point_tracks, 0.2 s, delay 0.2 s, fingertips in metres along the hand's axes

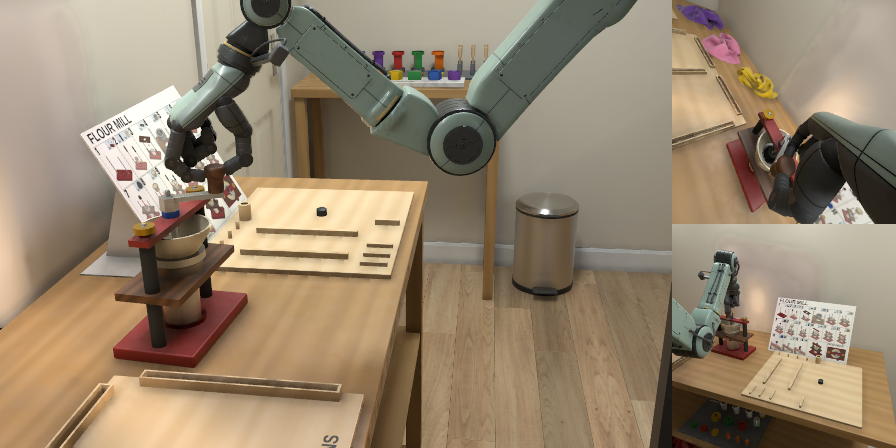R -178 -67 1147, 14 91 38, -95 24 -20, 13, tips 23 34 129, 24 78 131, 8 54 76, -14 52 67. Base. Camera 582, -3 -93 -36
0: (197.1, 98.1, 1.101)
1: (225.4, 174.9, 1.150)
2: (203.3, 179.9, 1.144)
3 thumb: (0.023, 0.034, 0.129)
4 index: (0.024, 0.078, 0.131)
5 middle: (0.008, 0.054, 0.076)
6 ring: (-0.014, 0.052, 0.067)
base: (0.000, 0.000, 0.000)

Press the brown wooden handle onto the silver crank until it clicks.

0: (197.2, 98.1, 1.102)
1: (227.1, 174.6, 1.151)
2: (201.5, 180.3, 1.143)
3 thumb: (0.023, 0.029, 0.129)
4 index: (0.025, 0.081, 0.130)
6 ring: (-0.013, 0.052, 0.067)
